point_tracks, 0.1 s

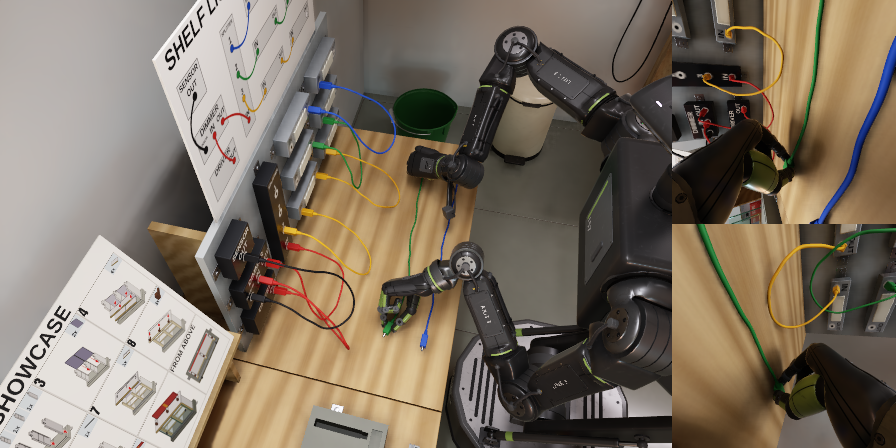R 233 -146 1408, 23 -12 96, -96 -19 21, 0, tips 15 35 124, 16 56 126, 6 44 65, -9 41 57, -21 41 52. L 115 215 1147, -30 93 21, 87 36 -33, 1, tips 13 -35 124, 16 -56 125, 7 -44 64, -10 -41 57, -21 -41 52. Base. Camera 1066, -5 -60 -80
0: (419.6, 168.7, 1.292)
1: (427.1, 168.2, 1.406)
2: (419.5, 166.9, 1.410)
3: (0.015, 0.035, 0.124)
4: (0.016, 0.056, 0.126)
5: (0.006, 0.044, 0.065)
6: (-0.009, 0.041, 0.057)
7: (-0.021, 0.041, 0.052)
10: (407.1, 272.0, 1.122)
11: (392.9, 324.7, 1.144)
12: (384.2, 320.7, 1.151)
13: (0.013, -0.035, 0.124)
14: (0.016, -0.056, 0.125)
15: (0.007, -0.044, 0.064)
16: (-0.010, -0.041, 0.057)
17: (-0.021, -0.041, 0.052)
base: (0.000, 0.000, 0.000)

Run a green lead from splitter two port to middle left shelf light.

0: (419.8, 168.3, 1.291)
1: (427.4, 167.9, 1.404)
2: (419.8, 166.6, 1.409)
3: (0.019, 0.064, 0.110)
4: (0.022, 0.026, 0.109)
5: (0.006, 0.044, 0.064)
6: (-0.010, 0.041, 0.057)
10: (407.1, 271.3, 1.120)
11: (392.8, 324.1, 1.142)
12: (384.4, 320.2, 1.149)
13: (0.020, -0.058, 0.114)
14: (0.021, -0.035, 0.115)
15: (0.007, -0.045, 0.063)
16: (-0.011, -0.042, 0.056)
17: (-0.021, -0.041, 0.051)
